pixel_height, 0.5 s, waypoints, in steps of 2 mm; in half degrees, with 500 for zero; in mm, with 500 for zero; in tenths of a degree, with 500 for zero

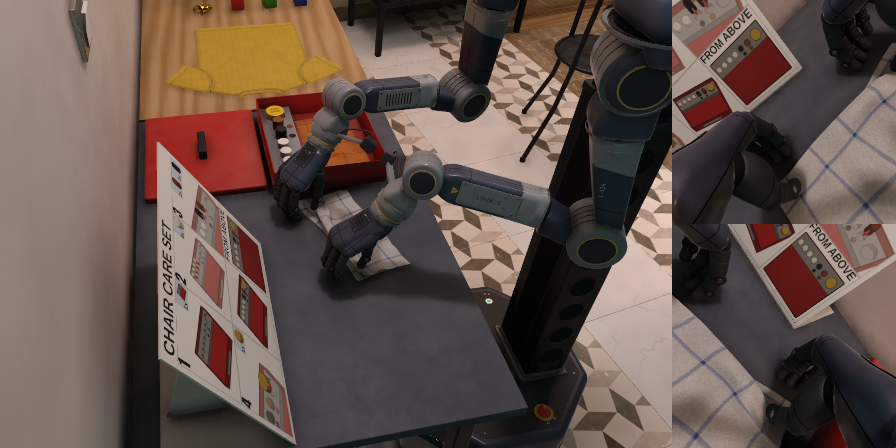R -40 838 931, 1 100 0, -74 0 -67, 30, tips 15 22 125, 21 67 125, 4 67 125, -12 67 122, -27 70 109. L 47 838 782, 1 100 0, 98 0 21, 28, tips 15 -24 124, 21 -68 125, 4 -67 125, -12 -68 121, -28 -70 109. Base. Camera 1633, 2 69 73, 100 -3 0

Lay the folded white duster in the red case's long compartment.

R303210397500500500490t500502499i500490500m500491500r500488500l500490500 L352263398500500500484t500493500i500510500m500510500r500509500l500511500 B500500500
